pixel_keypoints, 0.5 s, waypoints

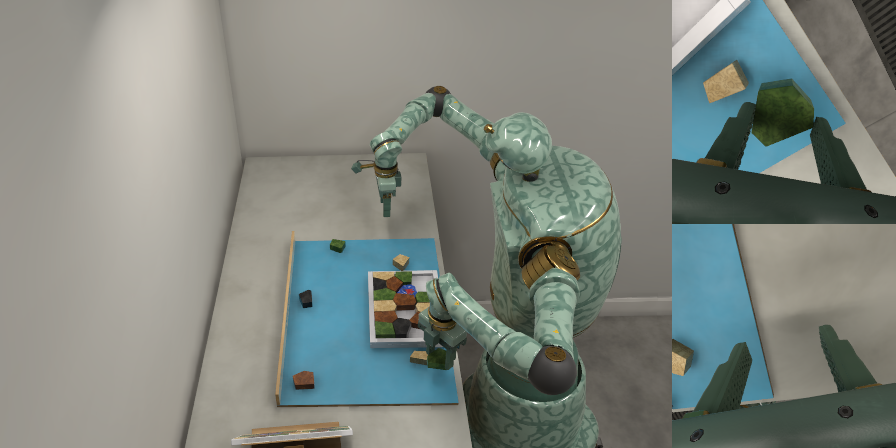R 148 -54 2115, 4 78 62, -6 -62 78, 61. L 247 315 1678, 4 78 62, 63 46 -62, 51. Base. Camera 1379, -4 -78 -62

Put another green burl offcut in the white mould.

R548422500 L593616529590683526593654528 B500500500
